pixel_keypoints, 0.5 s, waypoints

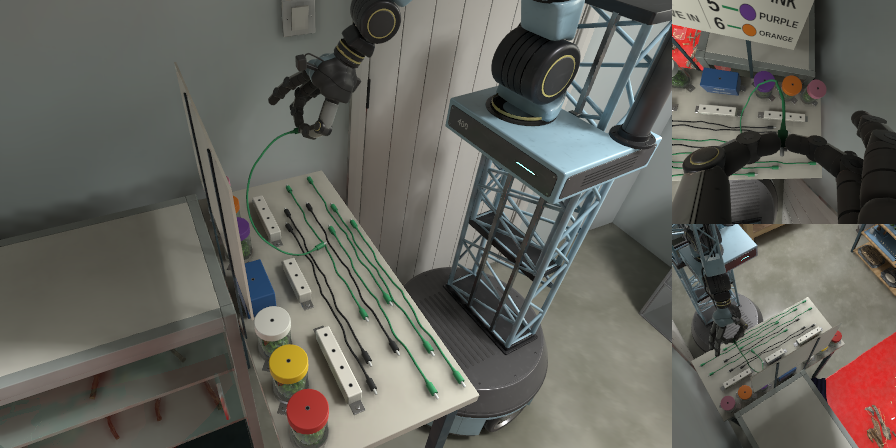R -79 -214 1021, -55 66 51, -40 -74 54, 5, tips 0 -16 160, 30 94 176, 0 12 162, -30 94 177. Camera 1678, 1 -74 -67

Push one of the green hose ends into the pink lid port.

R489294513458361510457354506t500519487i500499500m500470478r500499500
